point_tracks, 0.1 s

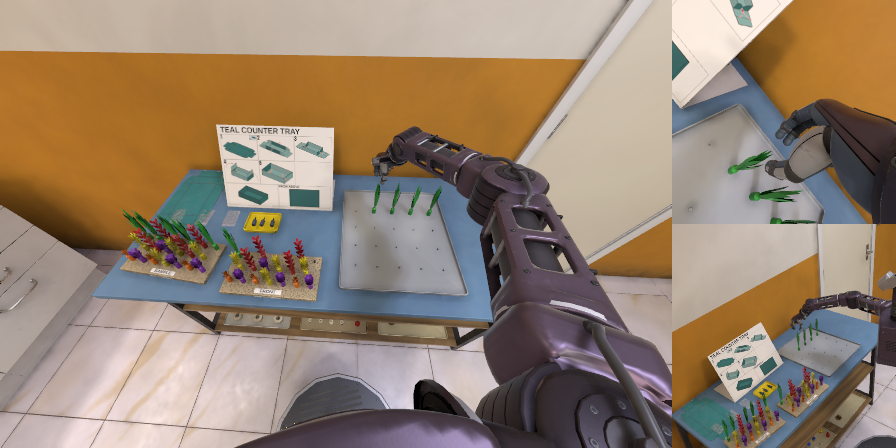R 148 -156 744, 0 64 77, -20 -75 63, 28, tips 13 19 105, 20 60 105, 5 59 105, -8 34 55, -18 33 50. Base. Head -12 50. Camera 648, 0 -64 -77
0: (385.7, 143.1, 0.652)
1: (381.9, 180.7, 0.729)
2: (377.3, 171.8, 0.759)
3: (0.013, 0.019, 0.105)
4: (0.020, 0.060, 0.105)
5: (0.005, 0.059, 0.105)
6: (-0.008, 0.034, 0.055)
7: (-0.018, 0.033, 0.050)
base: (0.000, 0.000, 0.000)
head: (-0.203, 0.872)

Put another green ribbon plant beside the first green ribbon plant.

0: (384.1, 149.3, 0.667)
1: (380.6, 185.5, 0.744)
2: (376.1, 176.7, 0.774)
3: (0.013, 0.020, 0.104)
4: (0.019, 0.060, 0.105)
6: (-0.009, 0.034, 0.056)
7: (-0.018, 0.032, 0.049)
